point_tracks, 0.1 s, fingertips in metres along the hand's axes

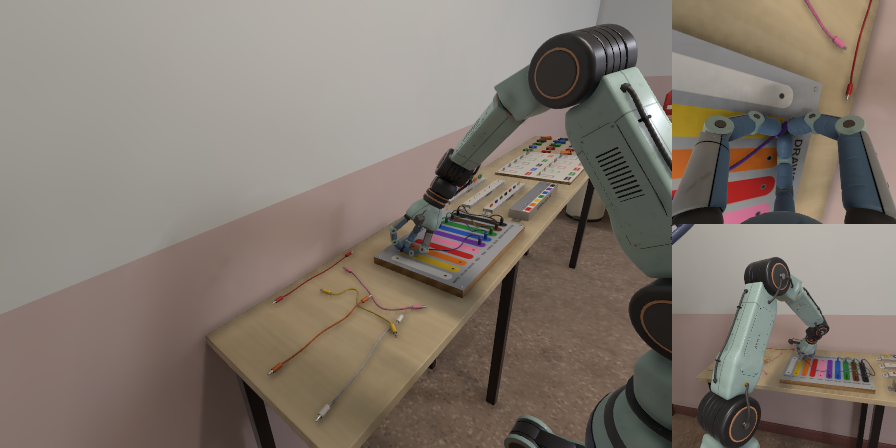R 179 70 915, -45 82 35, -49 -55 67, 10, tips 0 -12 133, 11 7 132, -11 7 133. Base. Camera 495, -9 -90 -42
0: (425.4, 211.8, 0.874)
1: (404.9, 252.5, 0.905)
2: (397.9, 245.8, 0.926)
3 thumb: (0.000, -0.012, 0.133)
4 index: (0.011, 0.007, 0.132)
5 middle: (-0.011, 0.007, 0.133)
base: (0.000, 0.000, 0.000)

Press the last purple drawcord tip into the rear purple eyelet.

0: (425.2, 212.2, 0.874)
1: (403.7, 252.0, 0.908)
2: (398.6, 247.1, 0.922)
3 thumb: (0.000, -0.008, 0.133)
4 index: (0.007, 0.005, 0.132)
5 middle: (-0.007, 0.004, 0.133)
